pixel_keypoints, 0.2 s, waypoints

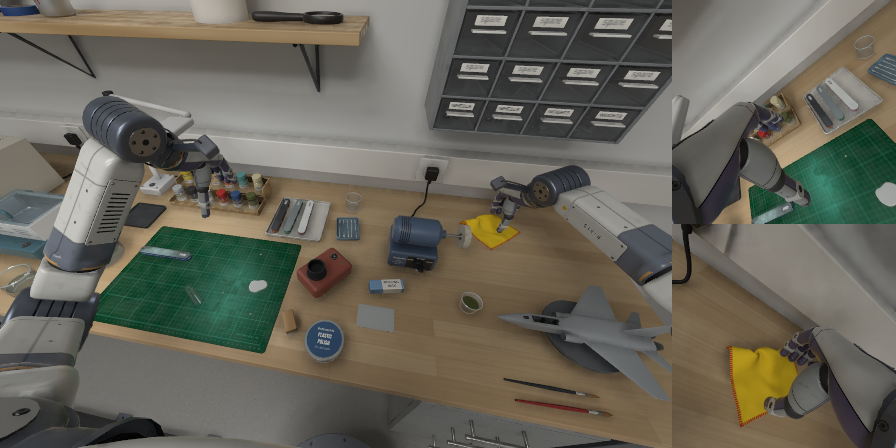R 468 -15 733, 0 70 71, 26 -69 68, 62, tips 15 8 125, 21 85 126, 4 86 125, -12 86 122, -27 84 110. L -259 -66 564, 0 70 71, -17 70 -69, 96, tips 15 12 123, 21 -106 124, 4 -106 125, -13 -107 122, -28 -104 102. Camera 573, 0 -70 -71

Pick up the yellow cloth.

R679442510660505514656480505t500500500i500500500m500500500r500500500l499504499 L363380500
